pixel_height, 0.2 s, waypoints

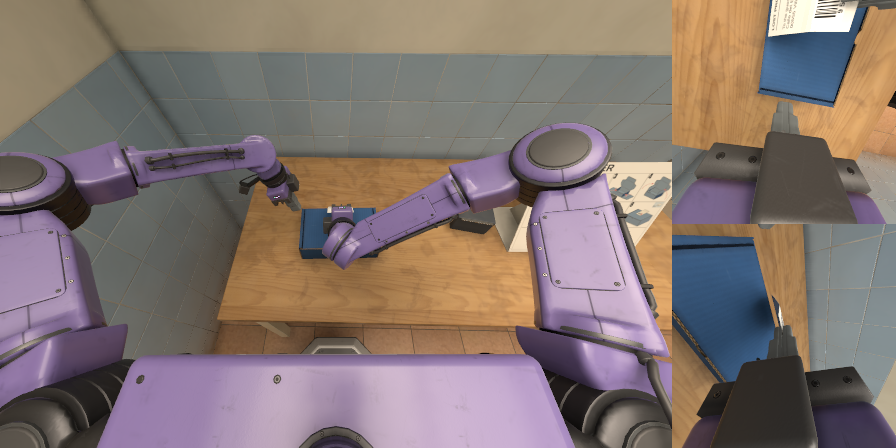R 12 526 377, -3 57 82, -2 -82 57, 0. L -123 546 413, 26 97 1, 4 0 -100, 0. Base. Head 0 57. Camera 699, 0 84 54, 100 0 0

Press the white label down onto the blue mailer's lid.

R339217155500501500501 L302206147500501505500 B500500500
